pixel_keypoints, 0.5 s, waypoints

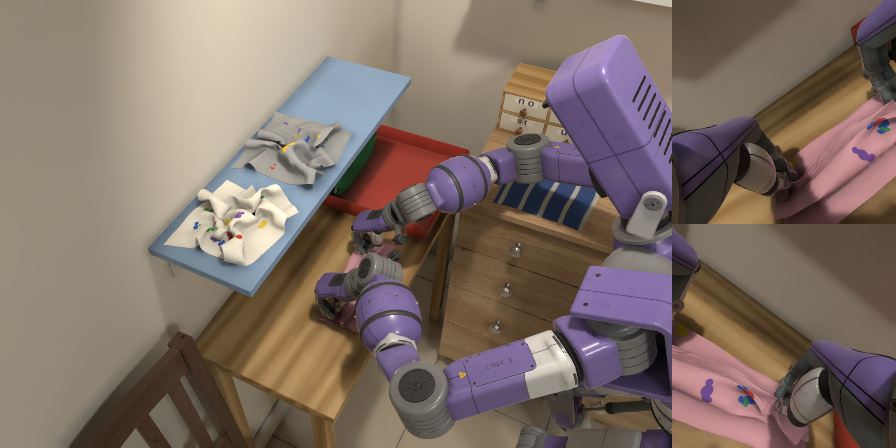R 75 63 1488, 2 67 74, -89 -33 32, 0, tips 16 45 122, 21 57 125, 4 54 124, -12 52 122. L 3 183 1382, 2 67 74, 89 32 -32, 0, tips 12 -45 124, 23 -46 124, 4 -55 127, -13 -47 121. Base. Camera 1168, -4 -68 -73

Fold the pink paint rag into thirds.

R549488482543537487535531485t502515493i499487495m501497498r500500500 L518574477514621483506614481t506478490i496511495m501511494r500500500 B500500500
